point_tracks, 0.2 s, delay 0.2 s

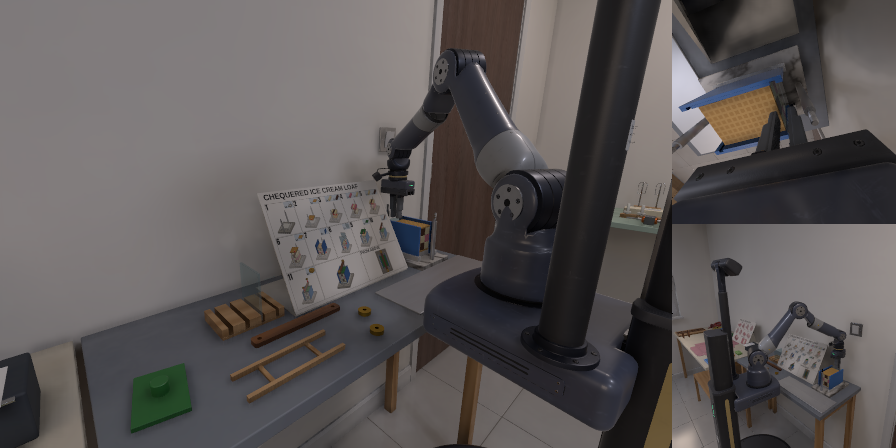R 211 -34 1111, 0 97 25, -67 -18 72, 14. Base. Camera 385, 0 -97 -25
0: (396.6, 179.0, 1.081)
1: (399.0, 214.0, 1.099)
2: (391.3, 212.5, 1.124)
base: (0.000, 0.000, 0.000)

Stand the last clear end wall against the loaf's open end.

0: (396.3, 151.3, 1.052)
1: (398.8, 187.8, 1.069)
2: (391.0, 186.8, 1.094)
